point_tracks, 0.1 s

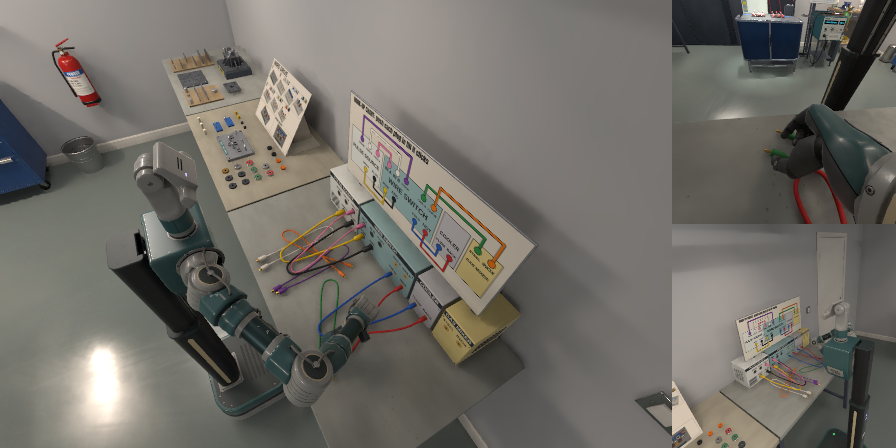R -11 467 1026, -1 96 28, -100 2 -7, 18, tips 15 24 124, 15 70 125, 7 43 74, -10 40 66, -21 39 60. Base. Camera 1979, 1 -65 -76
0: (331.8, 333.3, 0.993)
1: (337.5, 364.5, 1.027)
2: (326.0, 365.1, 1.025)
3: (0.015, 0.024, 0.124)
4: (0.015, 0.070, 0.125)
5: (0.007, 0.043, 0.074)
6: (-0.010, 0.040, 0.066)
7: (-0.021, 0.039, 0.060)
base: (0.000, 0.000, 0.000)

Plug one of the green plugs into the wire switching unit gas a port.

0: (332.1, 333.8, 0.995)
1: (337.6, 365.0, 1.030)
2: (326.1, 365.4, 1.027)
5: (0.006, 0.044, 0.073)
6: (-0.010, 0.040, 0.065)
7: (-0.022, 0.039, 0.060)
